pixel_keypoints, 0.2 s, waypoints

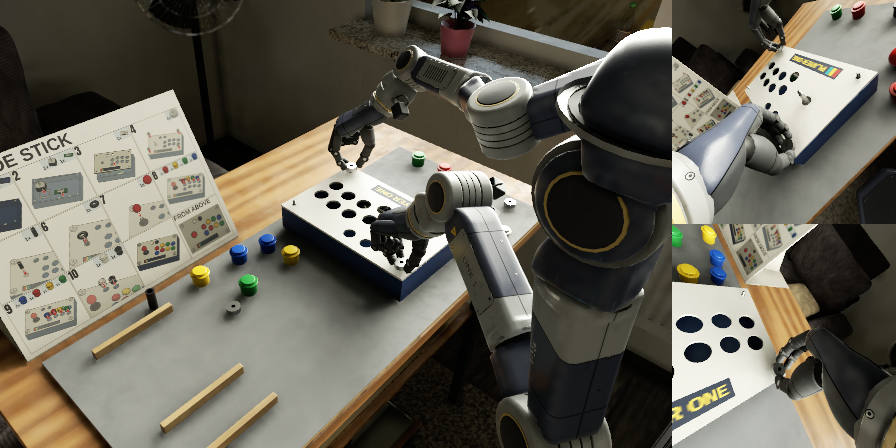R 34 -129 1182, -2 78 62, -100 -7 5, 15, tips 12 32 123, 24 63 125, 6 61 123, -10 40 63, -21 39 56. L 111 62 944, -1 79 61, 52 53 -67, 16, tips 16 -32 124, 24 -64 125, 5 -62 125, -10 -40 63, -21 -40 57. Base. Camera 715, 2 -78 -62

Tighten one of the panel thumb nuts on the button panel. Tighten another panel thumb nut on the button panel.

R517331499519410496511407501t507526489i498487495m500491496r500500498l500501499 L571467501566560505563547496t502478492i499511496m500510496r500500498l500500499 B500500500
